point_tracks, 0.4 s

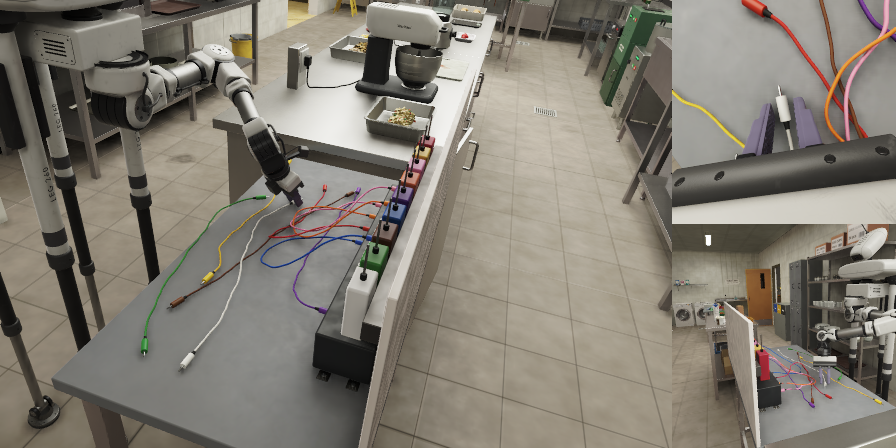R -116 -69 1375, 28 55 79, 69 46 -56, 23. Base. Camera 717, 9 -83 -55
0: (277.9, 171.2, 1.280)
1: (288.8, 195.1, 1.387)
2: (298.7, 201.7, 1.362)
base: (0.000, 0.000, 0.000)

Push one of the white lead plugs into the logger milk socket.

0: (277.9, 171.2, 1.280)
1: (291.4, 196.8, 1.380)
2: (296.0, 199.9, 1.369)
